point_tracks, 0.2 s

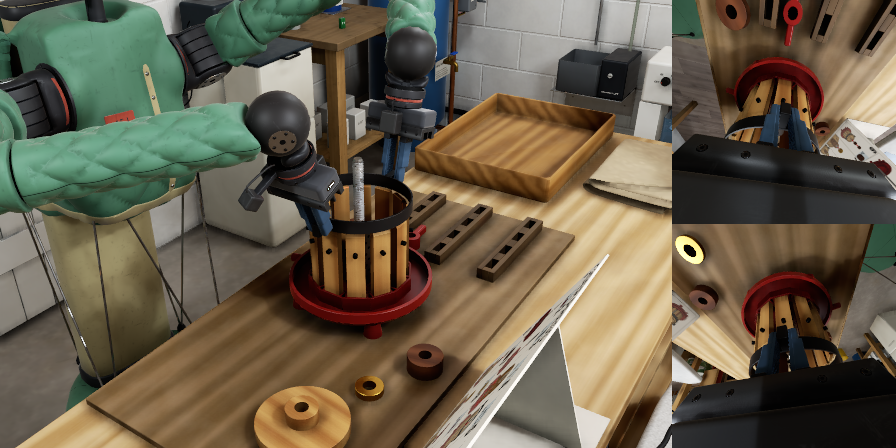R -26 1 1134, 25 65 72, -81 -27 53, 14. L 100 -87 1285, -12 95 30, 81 26 -52, 14. Camera 1629, -3 -87 -49
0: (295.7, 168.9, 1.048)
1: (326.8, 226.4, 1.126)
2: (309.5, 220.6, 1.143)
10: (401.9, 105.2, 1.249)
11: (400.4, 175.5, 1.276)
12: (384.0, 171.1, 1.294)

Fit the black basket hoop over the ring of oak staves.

0: (295.5, 171.5, 1.051)
1: (322.8, 227.7, 1.132)
2: (312.5, 224.2, 1.142)
10: (402.2, 108.3, 1.252)
11: (397.2, 177.5, 1.282)
12: (387.5, 174.9, 1.293)
